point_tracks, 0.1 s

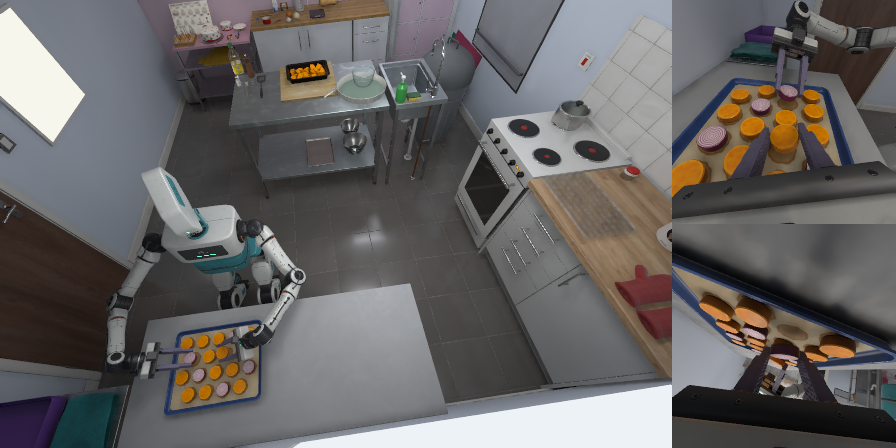R -640 584 1199, 87 16 46, -25 -67 70, 51. L -501 563 1204, -80 46 38, -32 -87 37, 51. Base. Camera 2138, -5 -55 -83
0: (155.9, 358.8, 1.144)
1: (187.1, 365.3, 1.174)
2: (189.2, 348.9, 1.224)
10: (238.8, 343.8, 1.157)
11: (219.2, 343.2, 1.217)
12: (221.9, 360.3, 1.190)
base: (0.000, 0.000, 0.000)

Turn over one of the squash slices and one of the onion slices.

0: (153.6, 358.1, 1.128)
1: (186.0, 361.8, 1.155)
2: (186.8, 351.2, 1.214)
10: (237.7, 343.0, 1.145)
11: (214.5, 344.3, 1.187)
12: (223.0, 357.3, 1.193)
